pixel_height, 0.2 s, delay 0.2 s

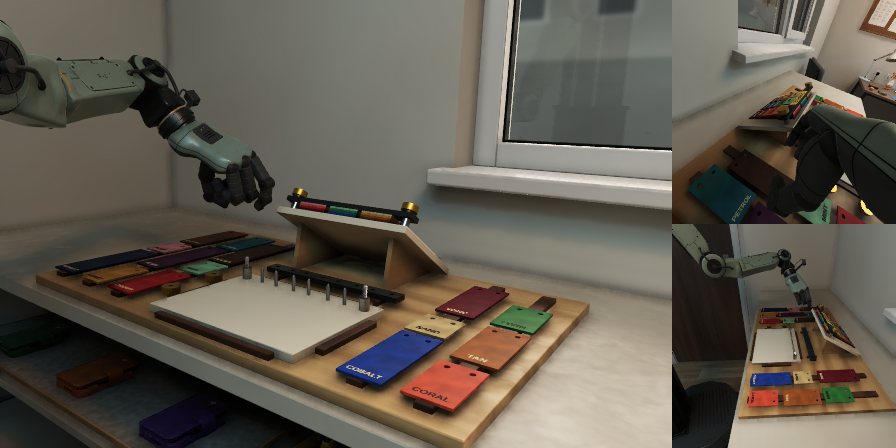R -161 163 957, 19 94 30, 89 -3 -46, 36, tips 21 18 135, 20 94 137, 8 52 90, -14 48 80. Camera 277, 0 20 98, 100 -3 0

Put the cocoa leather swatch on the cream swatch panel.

R242225073505518501499t500500500i501500499m500500500r500500500
